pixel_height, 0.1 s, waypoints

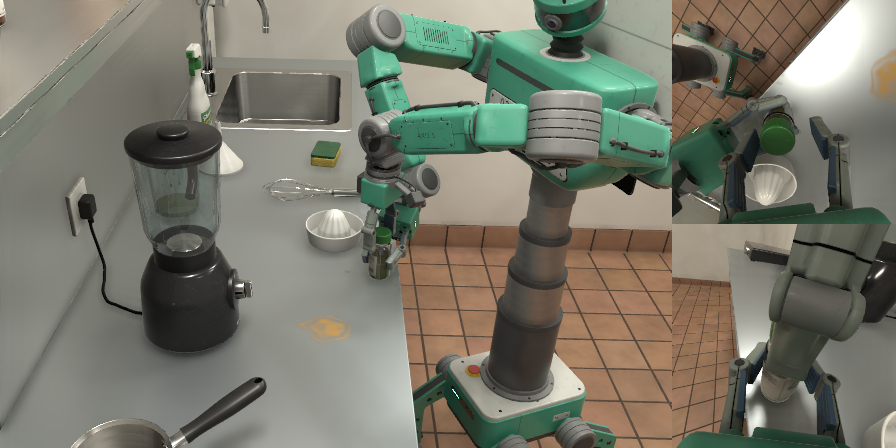R 100 763 1161, -41 34 -85, -90 0 44, 38. L 99 713 1162, 0 100 1, -56 1 -83, 62. Camera 807, 1 51 86, 100 -2 0

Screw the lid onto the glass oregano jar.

R377258044500500499491 L379236095499500501499
